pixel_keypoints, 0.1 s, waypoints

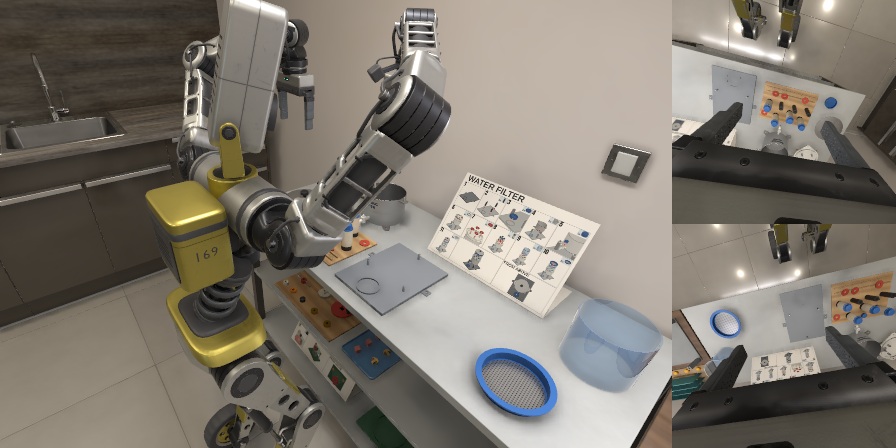R 147 -190 796, -3 85 53, -62 -43 66, 110. L -109 -284 1001, -3 85 52, -63 -42 66, 110. Base. Camera 767, 3 -85 -53

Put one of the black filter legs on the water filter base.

R574280501 L458273499 B504500442
